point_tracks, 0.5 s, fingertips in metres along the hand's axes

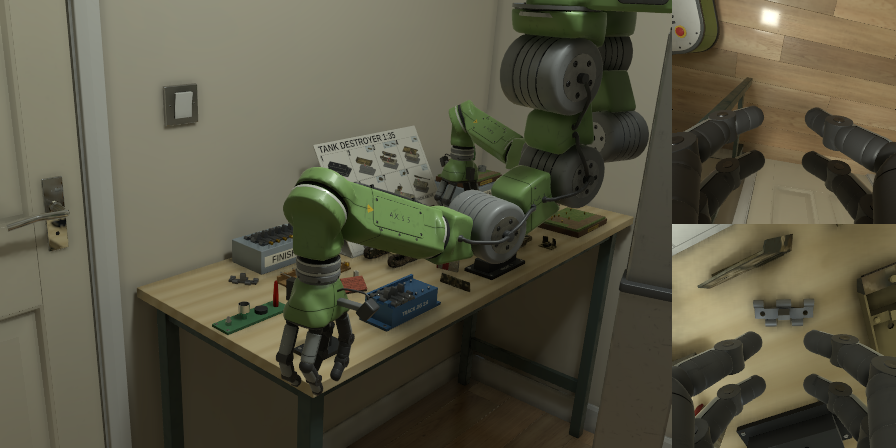R 317 -28 1858, -4 95 32, 90 -10 41, 29, tips 18 -23 146, 18 22 147, -18 22 146, -18 -22 146. L -28 211 990, -3 94 33, -55 26 -79, 29, tips 18 22 146, 18 -23 147, -18 -22 146, -18 22 146. Base. Camera 658, 3 -94 -33
0: (459.6, 168.2, 1.819)
1: (447.5, 213.2, 1.847)
2: (462.9, 211.5, 1.868)
3 thumb: (0.018, -0.023, 0.146)
4 index: (0.018, 0.022, 0.147)
5 middle: (-0.018, 0.022, 0.146)
6 ring: (-0.018, -0.022, 0.146)
10: (316.7, 295.4, 0.951)
11: (304.8, 380.7, 0.970)
12: (324.7, 365.9, 1.009)
13 thumb: (0.018, 0.022, 0.146)
14 index: (0.018, -0.023, 0.147)
15 middle: (-0.018, -0.022, 0.146)
16 ring: (-0.018, 0.022, 0.146)
base: (0.000, 0.000, 0.000)

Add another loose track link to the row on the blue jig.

0: (458.5, 176.3, 1.826)
1: (446.7, 221.0, 1.855)
2: (462.1, 219.0, 1.876)
4 index: (0.018, 0.022, 0.146)
10: (316.4, 295.7, 0.951)
11: (304.5, 381.0, 0.970)
12: (324.5, 366.1, 1.009)
13 thumb: (0.018, 0.021, 0.146)
14 index: (0.018, -0.022, 0.147)
